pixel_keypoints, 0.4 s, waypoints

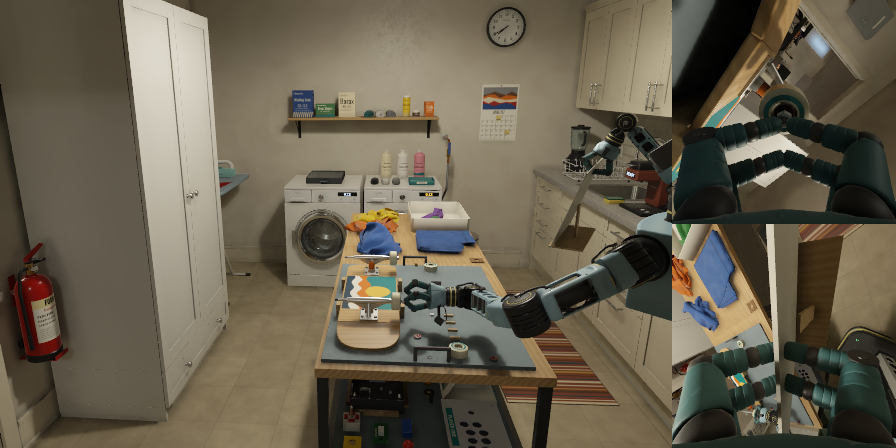R 960 -185 1880, -35 81 47, 75 55 -37, 0, tips 19 -7 107, 19 5 107, -19 6 107, -19 -7 108. L 200 219 1529, -99 -2 10, -7 -55 -83, 3, tips 19 10 109, 19 -9 109, -19 -5 107, -19 5 107. Base. Camera 738, -1 -96 -26

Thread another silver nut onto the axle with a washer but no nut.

R770384499749424499754428499t500509492i500487489m500486488r500516482 L602615505563609512563616499t500493495i500511492m500508494r500492494 B500500500
